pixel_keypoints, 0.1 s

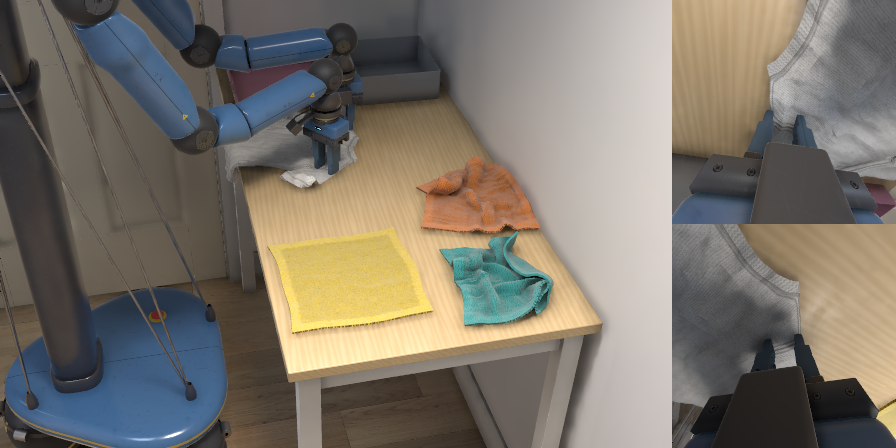R -21 -134 1988, 1 80 60, 77 38 -52, 30. L 13 -242 2134, 0 80 60, -98 13 -16, 30. Base. Camera 1093, 0 -80 -60

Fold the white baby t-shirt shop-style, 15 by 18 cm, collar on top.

R489343501482407500497417502 L504286501496353501513350500 B500500500
